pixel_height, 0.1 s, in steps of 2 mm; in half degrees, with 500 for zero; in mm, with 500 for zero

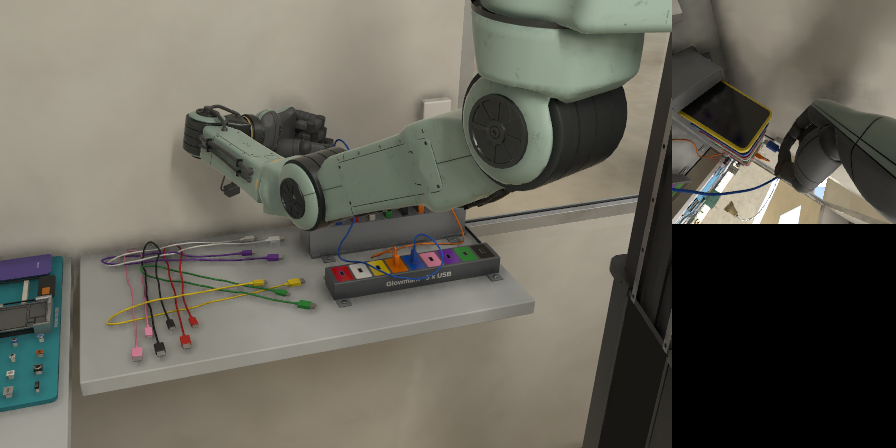R -4 558 1349, 98 20 -3, 1 8 100, 0, tips 23 50 130, 25 63 131, 8 55 75, -14 52 67. Camera 1612, 0 47 88, 100 1 0

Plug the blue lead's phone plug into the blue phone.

R335147527500505500500t506530477i507472476m500500500r500500500
